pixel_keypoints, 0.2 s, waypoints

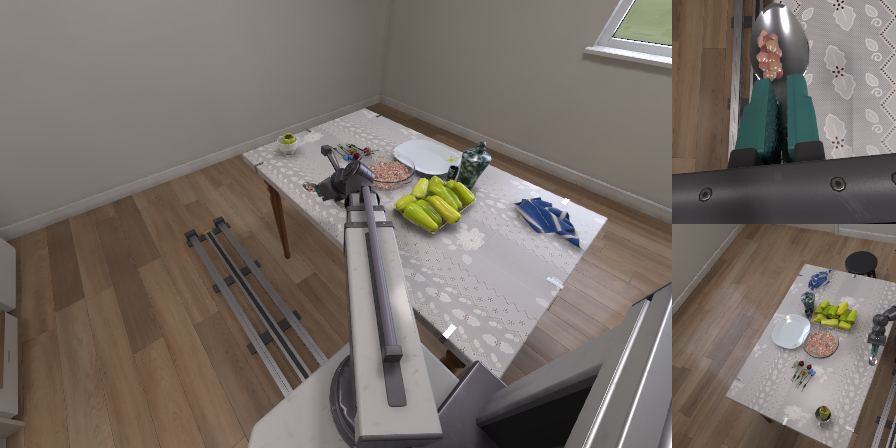R -47 -110 842, -57 7 82, 67 -54 52, 9. Base. Camera 642, 0 -70 -72

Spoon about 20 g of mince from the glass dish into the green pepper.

R507435500482449503487445497 B507500488
